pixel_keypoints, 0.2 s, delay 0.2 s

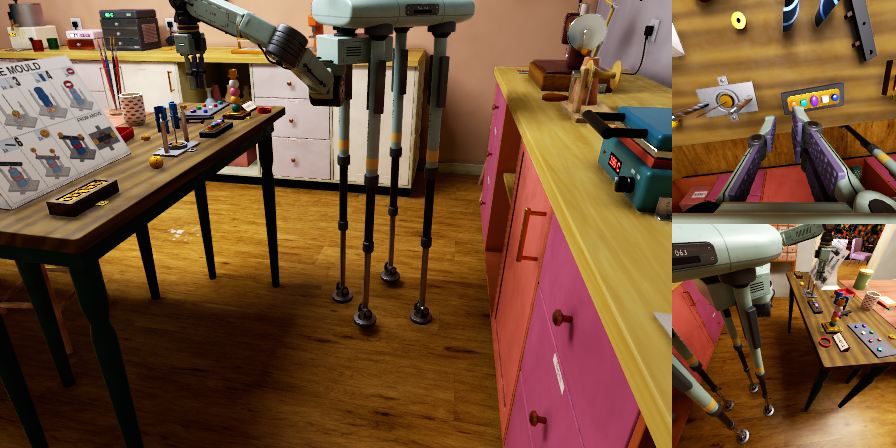R -443 -444 1490, 1 90 45, 37 -42 83, 20. Base. Camera 1285, -1 -90 -43

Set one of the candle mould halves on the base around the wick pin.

R355229499356291500364288500 B497450451
